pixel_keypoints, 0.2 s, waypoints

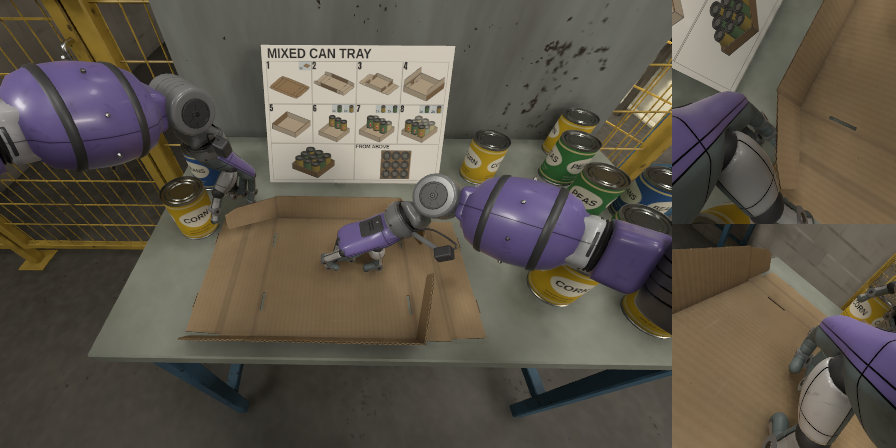R 28 90 573, -17 64 75, -98 -5 -18, 29, tips 16 17 107, 16 77 107, 6 44 74, -10 40 66. L -205 -27 586, -24 87 44, -46 30 -84, 50, tips 15 -3 124, 14 -91 126, 6 -43 74, -10 -40 66. Base. Head 1 50. Camera 1351, 0 -64 -77

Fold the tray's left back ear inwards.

R529515512527571510500570508t500497500i500500500m500500500r500500500 L412397460393494465417480460t500500500i500501500m500500500r500500500
